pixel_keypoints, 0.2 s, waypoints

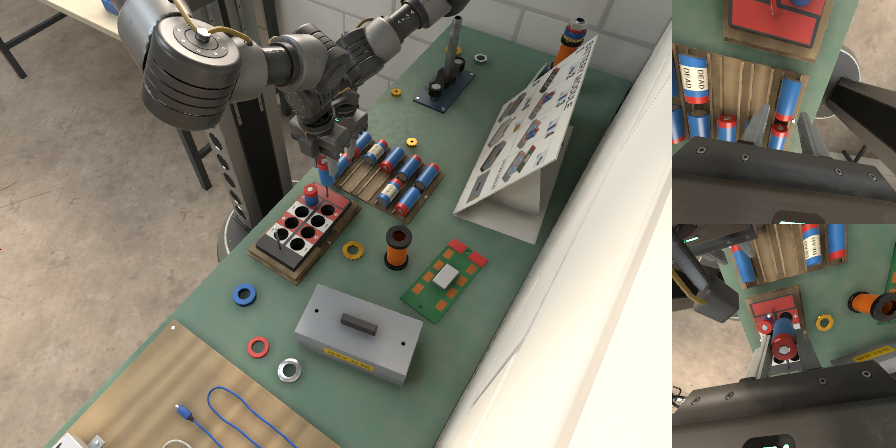R -22 -122 971, 9 51 85, 81 46 -36, 31. L 15 -183 1138, 0 61 79, -81 -47 36, 41. Base. Camera 1708, -4 -57 -82

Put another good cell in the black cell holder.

R483372537484428523491435535 L503333506494381508514396508 B500500500
